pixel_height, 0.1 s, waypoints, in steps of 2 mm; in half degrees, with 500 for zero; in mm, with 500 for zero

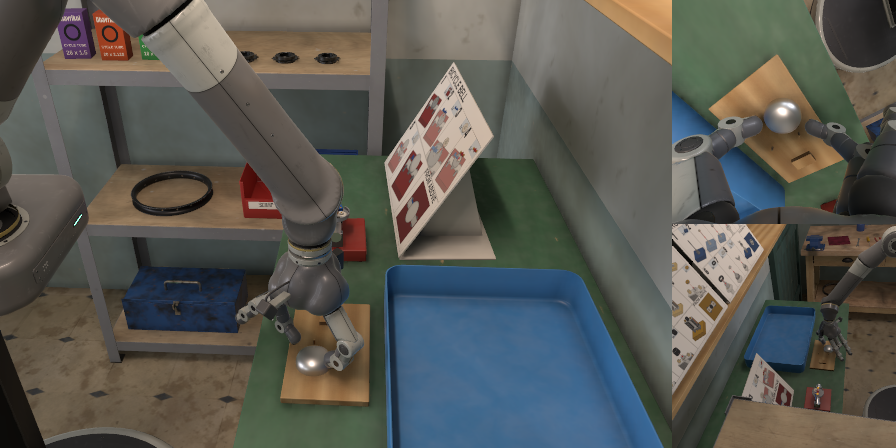R -36 656 684, 0 100 0, -76 0 65, 54, tips 0 -40 163, 30 125 157, 0 38 166, -30 121 161. Camera 1517, 0 53 85, 100 0 0

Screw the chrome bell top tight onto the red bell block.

R312352426500500500501t500500500i500499501m500500500r500503497
